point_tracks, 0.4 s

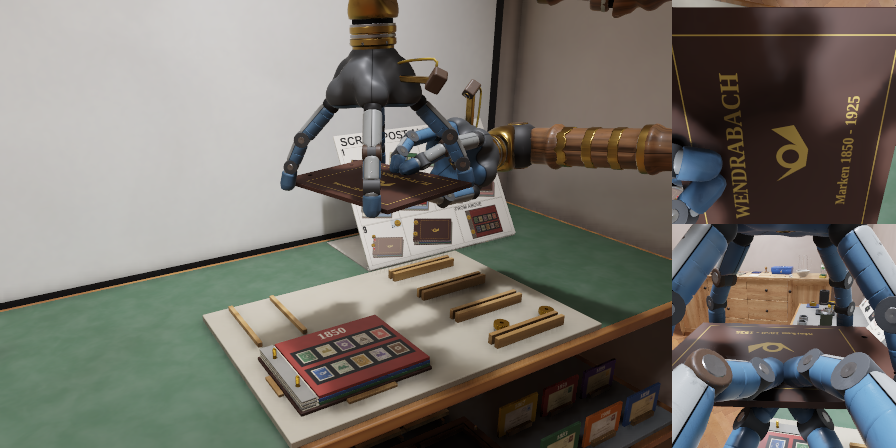R 99 -73 830, -77 23 -59, -44 48 76, 5, tips 0 -12 177, 11 0 177, -2 13 177, -13 1 177. L 55 -57 793, 4 94 33, -10 33 -94, 195, tips 0 124 170, 123 0 172, 0 -122 172, -123 1 172. Base. Camera 506, -2 -94 -34
0: (456.7, 159.5, 0.901)
1: (407.7, 167.9, 0.820)
2: (398.5, 177.5, 0.839)
3: (0.000, -0.012, 0.177)
4: (0.011, 0.000, 0.177)
5: (-0.002, 0.013, 0.177)
6: (-0.013, 0.001, 0.177)
10: (373.1, 94.0, 0.754)
11: (371.7, 205.5, 0.692)
12: (377.4, 163.7, 0.894)
13: (0.000, 0.124, 0.170)
14: (0.123, 0.000, 0.172)
15: (0.000, -0.122, 0.172)
16: (-0.123, 0.001, 0.172)
base: (0.000, 0.000, 0.000)

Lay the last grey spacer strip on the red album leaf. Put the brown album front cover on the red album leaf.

0: (457.3, 159.5, 0.901)
1: (409.1, 166.8, 0.819)
2: (398.4, 177.9, 0.841)
3: (0.000, -0.014, 0.178)
4: (0.014, 0.000, 0.178)
5: (-0.001, 0.016, 0.178)
6: (-0.015, 0.000, 0.178)
10: (373.3, 94.3, 0.754)
11: (371.9, 205.8, 0.692)
12: (377.5, 164.0, 0.894)
13: (0.000, 0.116, 0.173)
14: (0.109, 0.000, 0.177)
15: (-0.001, -0.107, 0.177)
16: (-0.108, 0.000, 0.177)
